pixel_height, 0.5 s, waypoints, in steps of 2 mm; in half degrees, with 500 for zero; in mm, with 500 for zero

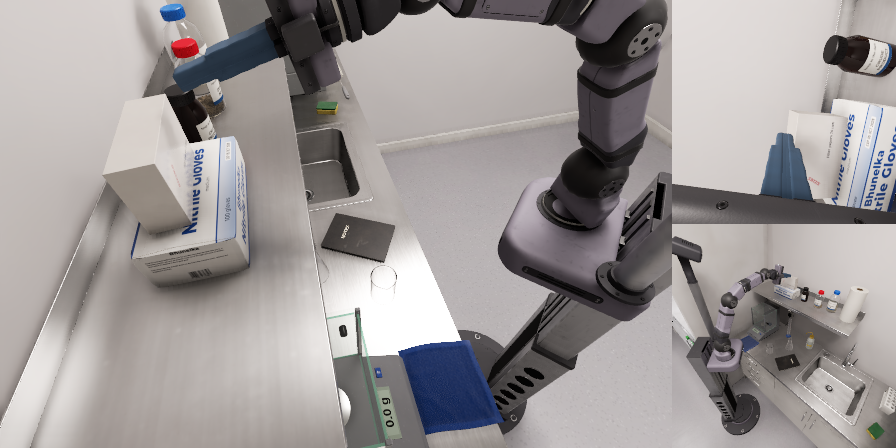R -183 164 377, -95 24 -18, 24 97 3, 0. Camera 1763, -6 76 65, 100 7 0

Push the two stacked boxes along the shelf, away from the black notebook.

R126101798500495505501
